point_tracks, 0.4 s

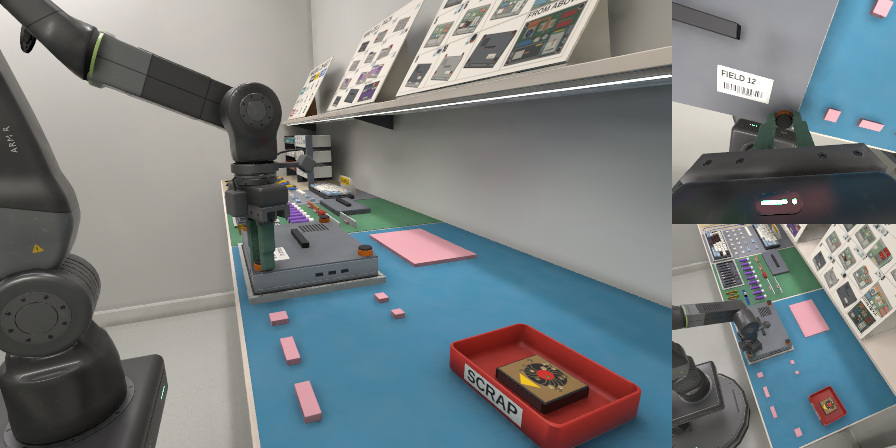R -117 55 586, 3 97 24, 62 18 -77, 24. Base. Camera 256, -3 -97 -24
0: (255.4, 182.6, 0.556)
1: (255.1, 254.6, 0.603)
2: (268.1, 261.5, 0.569)
base: (0.000, 0.000, 0.000)

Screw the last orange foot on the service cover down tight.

0: (255.3, 182.6, 0.557)
1: (249.9, 251.7, 0.618)
2: (274.1, 265.0, 0.553)
